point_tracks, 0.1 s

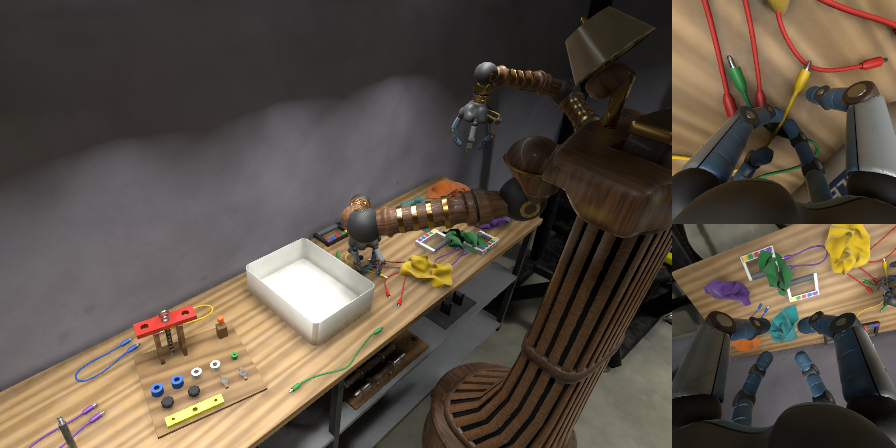R 536 -322 1816, -4 80 60, -96 -20 20, 60, tips 0 -40 179, 40 0 179, 0 39 179, -39 0 179. L 130 181 1855, 12 92 37, 66 20 -72, 69, tips 0 55 179, 12 -2 179, 0 -34 132, -13 -2 179. Base. Camera 1170, 5 -84 -54
0: (475.2, 114.8, 1.744)
1: (478.7, 144.5, 1.808)
2: (458.4, 141.3, 1.824)
3: (0.000, -0.040, 0.179)
4: (0.040, 0.000, 0.179)
5: (0.000, 0.039, 0.179)
6: (-0.039, 0.000, 0.179)
10: (363.9, 240.7, 1.811)
11: (374.7, 270.2, 1.823)
12: (359.2, 264.3, 1.888)
13: (0.000, 0.055, 0.179)
14: (0.012, -0.002, 0.179)
15: (0.000, -0.034, 0.132)
16: (-0.013, -0.002, 0.179)
base: (0.000, 0.000, 0.000)

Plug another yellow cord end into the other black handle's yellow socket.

0: (475.0, 114.8, 1.744)
1: (478.6, 144.5, 1.808)
2: (458.3, 141.3, 1.824)
3: (0.000, -0.040, 0.178)
5: (0.000, 0.039, 0.178)
6: (-0.040, 0.000, 0.179)
10: (363.9, 241.1, 1.812)
11: (374.7, 270.6, 1.824)
12: (359.1, 264.7, 1.889)
14: (0.020, 0.001, 0.180)
16: (-0.021, 0.001, 0.180)
